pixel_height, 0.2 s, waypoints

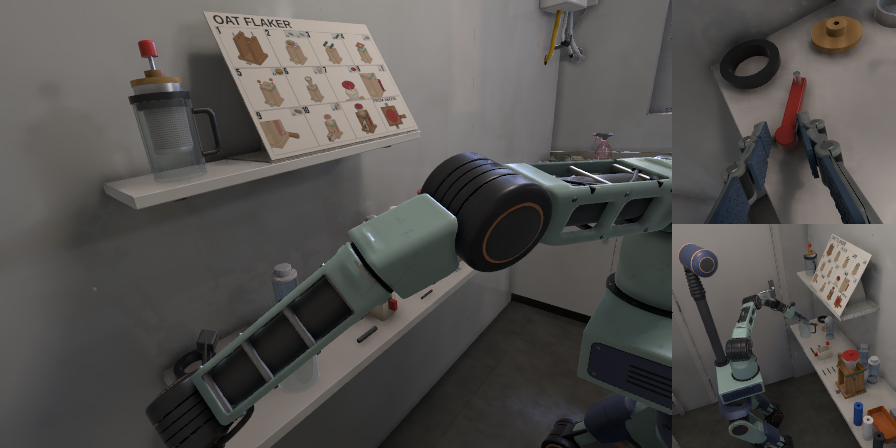R -265 455 457, -31 64 70, 91 0 41, 31. Base. Camera 480, -4 33 94, 99 11 0

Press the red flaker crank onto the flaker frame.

R214397025500500500479 B500500500
